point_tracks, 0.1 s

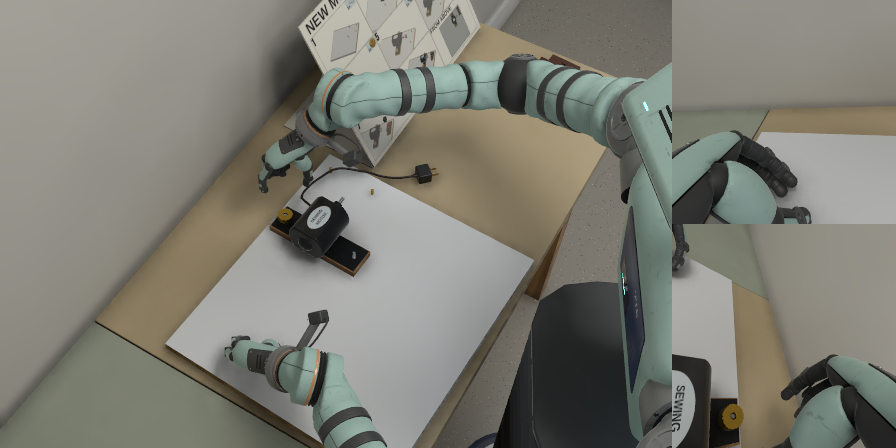R -82 -65 1561, 0 56 83, -98 16 -11, 37, tips 13 5 105, 13 74 106, 5 37 63. L -122 183 1469, 0 -6 100, 100 3 0, 20, tips 12 -23 104, 17 -55 105, 3 -56 105. Base. Camera 1336, 0 -58 -82
0: (281.4, 136.6, 1.461)
1: (302.0, 180.6, 1.564)
2: (267.2, 186.0, 1.558)
3: (0.013, 0.005, 0.105)
4: (0.013, 0.074, 0.106)
5: (0.005, 0.037, 0.063)
10: (248.1, 358.0, 1.350)
11: (268.2, 342.8, 1.469)
12: (242.3, 341.9, 1.469)
13: (0.012, -0.023, 0.104)
14: (0.017, -0.055, 0.105)
15: (0.003, -0.056, 0.105)
base: (0.000, 0.000, 0.000)

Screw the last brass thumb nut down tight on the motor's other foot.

0: (281.5, 128.2, 1.474)
1: (301.2, 172.1, 1.577)
2: (268.6, 173.5, 1.575)
3: (0.013, 0.006, 0.105)
4: (0.013, 0.072, 0.106)
10: (247.3, 362.3, 1.360)
11: (271.5, 347.3, 1.480)
12: (239.8, 346.6, 1.481)
15: (-0.001, -0.074, 0.110)
